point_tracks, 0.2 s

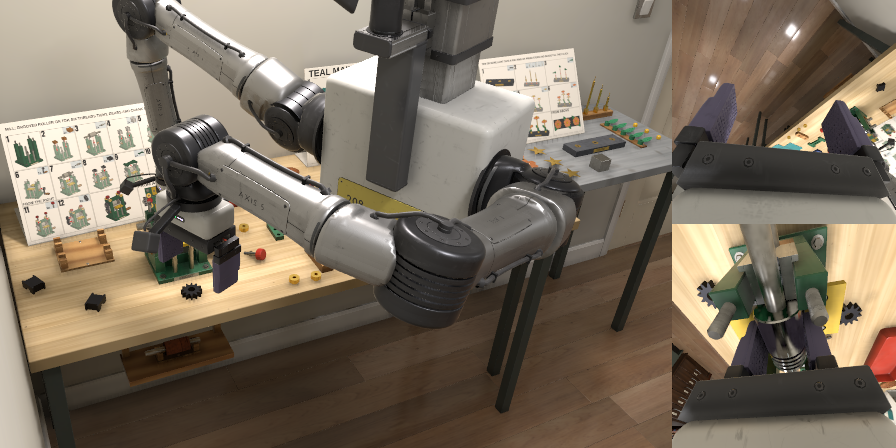R -378 -14 1660, -6 84 54, -46 -50 73, 39. L -188 54 966, -7 84 54, -80 -37 47, 94. Base. Camera 1043, 7 -84 -54
0: (170.0, 171.9, 1.595)
1: (177.2, 223.3, 1.639)
2: (169.7, 210.7, 1.682)
10: (193.0, 186.4, 0.901)
11: (167.5, 246.8, 0.992)
12: (227.2, 279.8, 0.939)
base: (0.000, 0.000, 0.000)

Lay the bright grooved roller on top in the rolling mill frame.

0: (170.1, 173.1, 1.597)
1: (176.6, 223.3, 1.644)
2: (170.5, 212.9, 1.680)
10: (192.8, 186.4, 0.901)
11: (167.3, 246.8, 0.993)
12: (227.0, 279.8, 0.939)
